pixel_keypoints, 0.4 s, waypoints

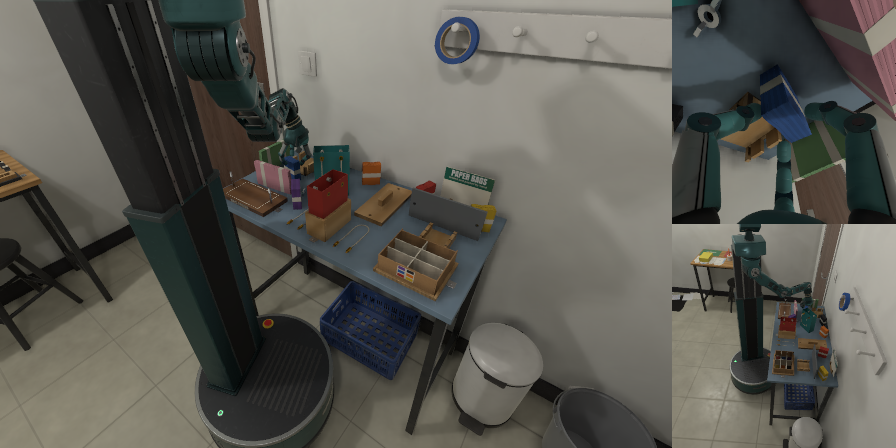R -172 -260 1313, -20 62 76, -92 -38 7, 54, tips 0 -35 152, 31 18 153, -31 18 152. Base. Camera 680, -2 -79 -61

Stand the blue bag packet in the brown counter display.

R459368504464409504450400503t500504500i495497500m504498500 B500500500
